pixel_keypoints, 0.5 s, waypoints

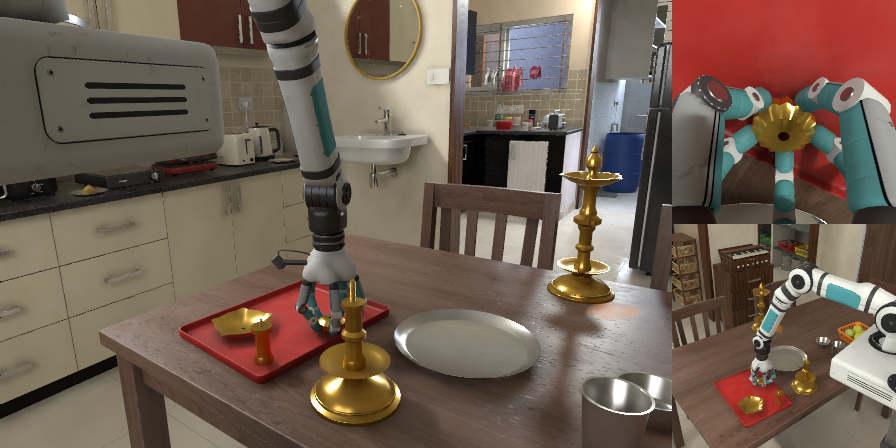R -9 187 920, 3 97 25, 88 -14 45, 46, tips 0 -30 146, 28 -9 145, 18 25 145, -18 26 146, -29 -9 146. Base. Camera 430, -3 -97 -25

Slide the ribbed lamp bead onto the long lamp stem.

R502483388496590384513576400t500508497i492503496m495492497r505490496l510503496
